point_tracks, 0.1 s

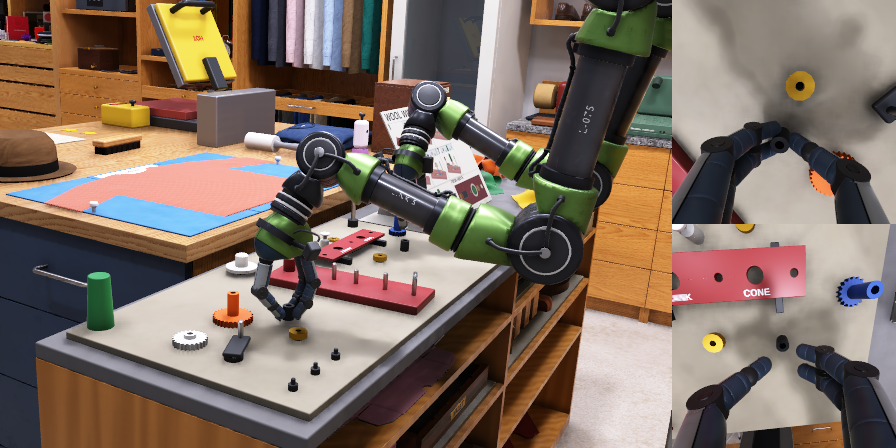R 146 -12 1555, -2 95 31, 48 -27 84, 26, tips 0 -22 146, 12 21 147, -12 21 147. L -76 130 1171, 2 95 30, -85 17 -50, 7, tips 0 12 145, 12 -12 146, -12 -12 146. Base. Camera 480, 5 -96 -27
0: (409.7, 159.9, 1.517)
1: (402.4, 220.3, 1.535)
2: (411.2, 214.4, 1.574)
3: (0.000, -0.022, 0.146)
4: (0.012, 0.021, 0.147)
5: (-0.012, 0.021, 0.147)
10: (282.4, 233.5, 1.135)
11: (277.8, 309.7, 1.164)
12: (293.1, 305.7, 1.177)
13: (0.000, 0.012, 0.145)
14: (0.012, -0.012, 0.146)
15: (-0.012, -0.012, 0.146)
base: (0.000, 0.000, 0.000)

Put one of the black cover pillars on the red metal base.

0: (409.9, 159.9, 1.517)
1: (402.5, 220.3, 1.535)
2: (411.4, 214.4, 1.574)
10: (285.4, 212.4, 1.143)
11: (282.7, 288.1, 1.174)
12: (294.1, 285.3, 1.184)
13: (0.000, 0.003, 0.141)
14: (0.012, -0.006, 0.144)
15: (-0.012, -0.006, 0.144)
